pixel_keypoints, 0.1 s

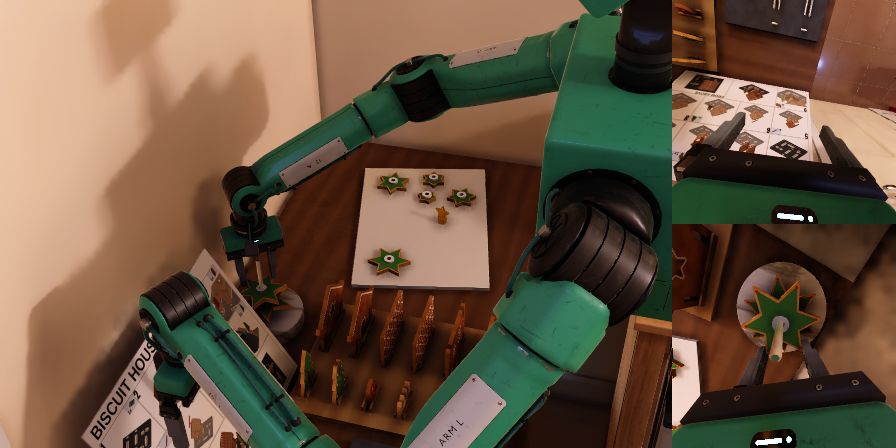R -153 100 1841, 7 77 63, -95 24 -19, 50. L -198 266 1356, 6 77 64, -32 62 -72, 110. Base. Camera 1329, -6 -77 -64

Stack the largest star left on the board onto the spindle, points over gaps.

R415511503443573504402588502 L350689500 B500500500
